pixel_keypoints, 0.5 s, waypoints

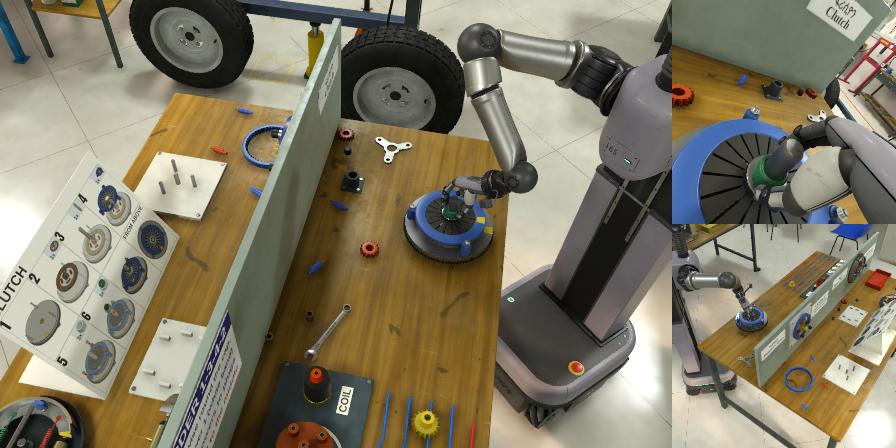R 278 -38 1502, -29 70 65, -60 -66 45, 30, tips 12 17 105, 19 60 106, 6 59 105, -8 36 47. Base. Camera 1244, 0 -63 -78

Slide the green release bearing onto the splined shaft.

R636418500630495492601455507t501473499i500526500m500529500r500498506 B500500500
